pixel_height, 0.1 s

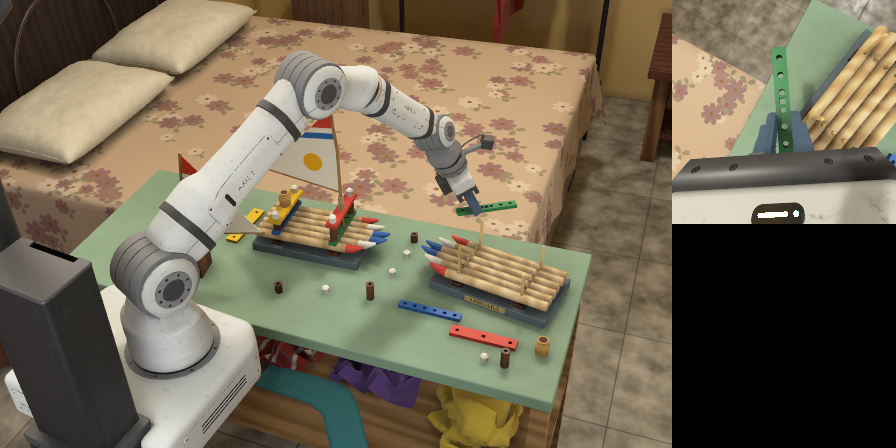R 245 1028 1437, 42 90 9, 17 2 -98, 17. Camera 1154, -3 59 80, 100 6 0

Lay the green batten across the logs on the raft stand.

R468203150500470501483
